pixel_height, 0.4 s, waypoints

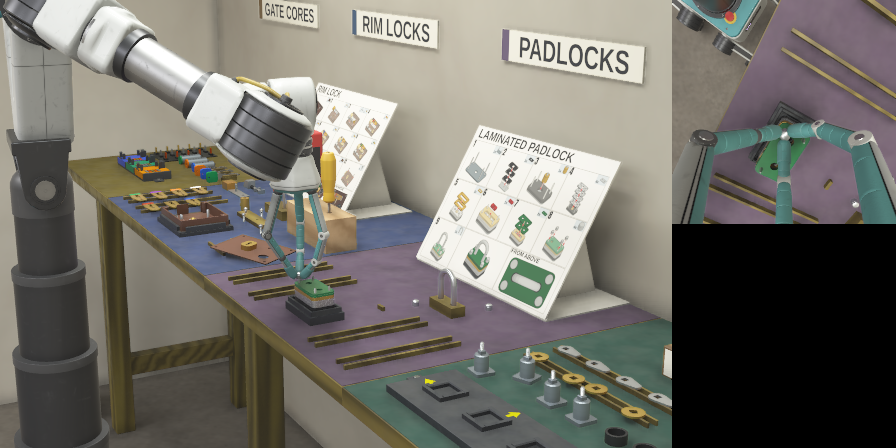R -69 558 1737, 1 100 0, 90 -1 45, 7, tips 0 -9 199, 10 5 199, -8 5 199. Base. Camera 628, 0 26 96, 100 1 0

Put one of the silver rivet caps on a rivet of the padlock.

R298274064500500500493t500506498i490495496m510495496 B500501500
